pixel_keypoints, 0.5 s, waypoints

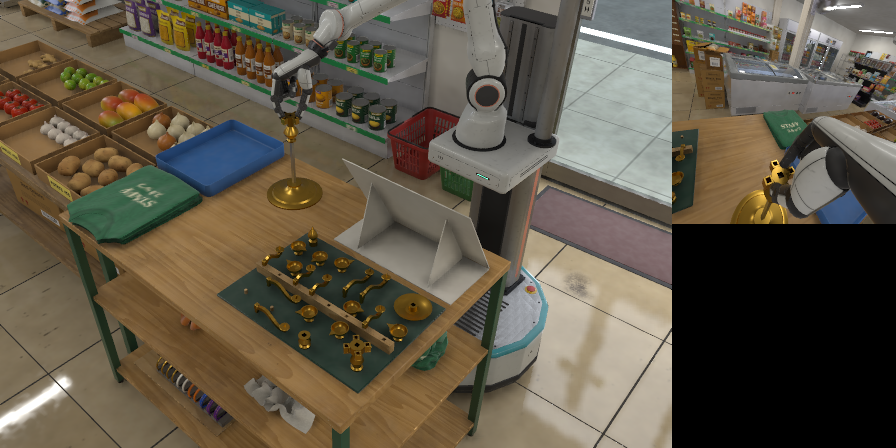R -136 -336 1968, -2 96 29, -100 1 -8, 13, tips 22 44 176, 22 94 177, 9 64 89, -15 61 79, -31 59 72. Base. Camera 2041, -1 -79 -61

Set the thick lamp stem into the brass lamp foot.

R456315529460373528453373529t502518495i502484496m500500500r500501500l501500500 B500500500
